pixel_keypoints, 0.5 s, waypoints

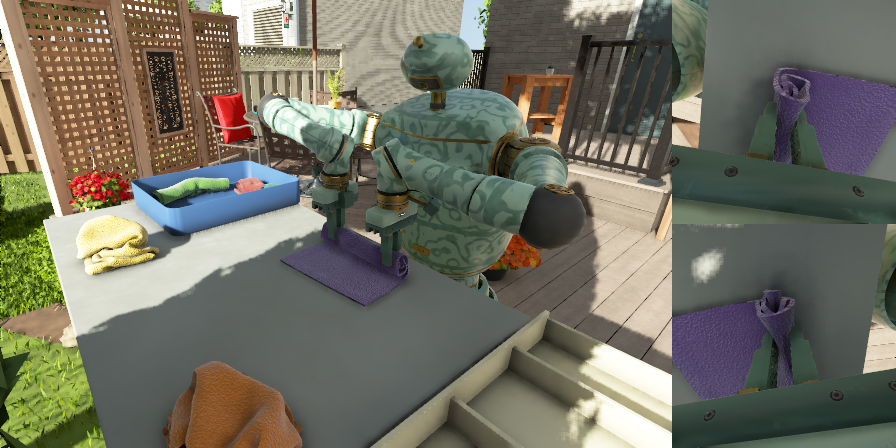R 0 20 951, 1 91 41, 71 -30 64, 14. L 117 72 829, 3 92 40, -73 29 -62, 15. Base. Camera 1232, 1 -92 -39

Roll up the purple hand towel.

R487446480496512504503504495 L544477474550551503559539494 B500500500
